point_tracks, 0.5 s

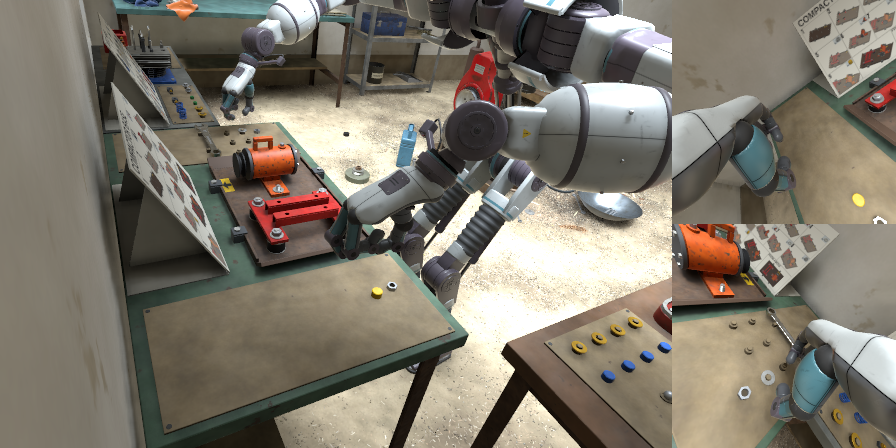R -325 -353 1418, -12 81 57, -54 43 -72, 23, tips 24 28 133, 25 89 135, 8 54 93. L 48 53 696, -12 81 57, 92 -12 37, 16, tips 24 -33 133, 26 -84 135, 9 -54 93. Base. Camera 608, 12 -81 -57
0: (236.8, 80.4, 1.349)
1: (241.7, 115.0, 1.434)
2: (232.5, 118.2, 1.402)
3: (0.024, 0.028, 0.133)
4: (0.025, 0.089, 0.135)
5: (0.008, 0.054, 0.093)
10: (378.0, 192.5, 0.627)
11: (374.5, 253.8, 0.702)
12: (354.6, 256.9, 0.689)
13: (0.024, -0.033, 0.133)
14: (0.026, -0.084, 0.135)
15: (0.009, -0.054, 0.093)
base: (0.000, 0.000, 0.000)

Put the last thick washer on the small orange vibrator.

0: (240.2, 93.5, 1.363)
1: (244.9, 127.0, 1.447)
2: (235.8, 130.5, 1.416)
5: (0.008, 0.054, 0.092)
10: (377.9, 192.6, 0.627)
11: (374.3, 253.8, 0.702)
12: (354.6, 256.9, 0.689)
13: (0.024, -0.032, 0.133)
15: (0.009, -0.054, 0.092)
